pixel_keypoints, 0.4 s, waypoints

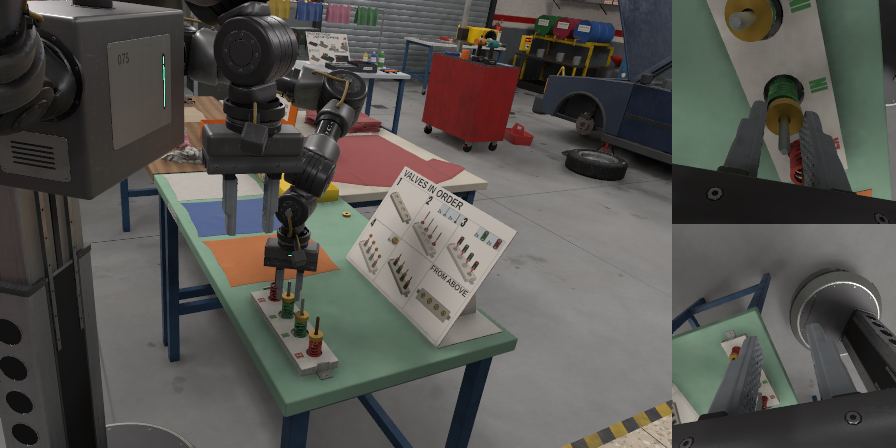R -108 -1 671, -11 91 41, -93 6 -37, 36. L -103 151 1167, -11 91 40, -99 -11 -2, 27. Base. Camera 697, 11 -91 -41

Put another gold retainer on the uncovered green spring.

R417357500 L456530500447602501457604500 B500500500
